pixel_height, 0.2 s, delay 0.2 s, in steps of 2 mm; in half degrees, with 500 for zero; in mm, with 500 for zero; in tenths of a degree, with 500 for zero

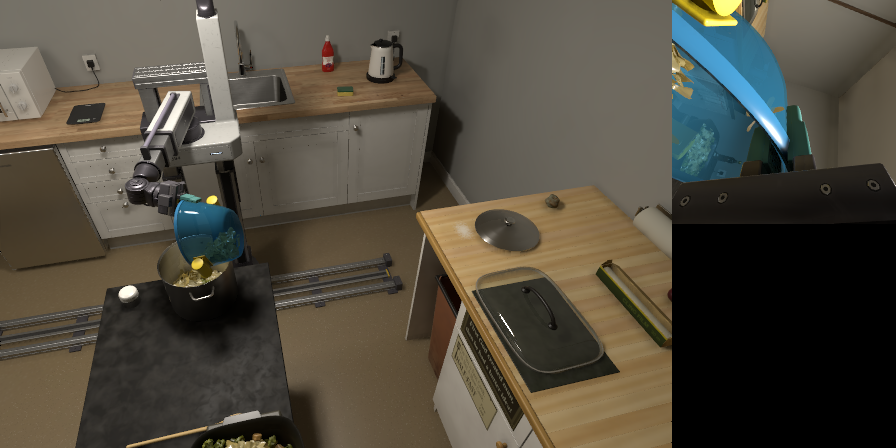R -424 850 1046, 97 9 -21, 18 -88 44, 10. Base. Camera 2107, 0 67 75, 100 0 0

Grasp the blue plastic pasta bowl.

R185197638499500489490 B500500500
